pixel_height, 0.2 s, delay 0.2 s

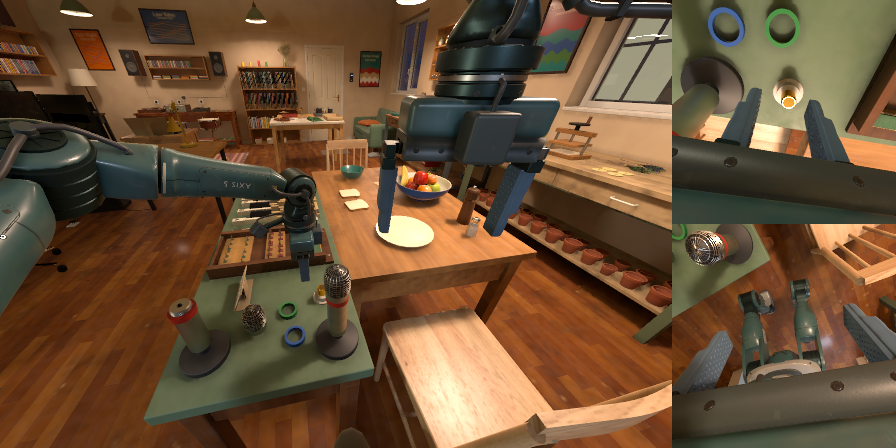R 115 130 213, 0 100 0, 100 0 -6, 110. L -75 374 399, 0 100 0, -18 0 98, 44. Base. Camera 505, 0 53 85, 100 0 0

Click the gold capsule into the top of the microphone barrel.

R438221375500500500500 L320278071501481499500 B500500500
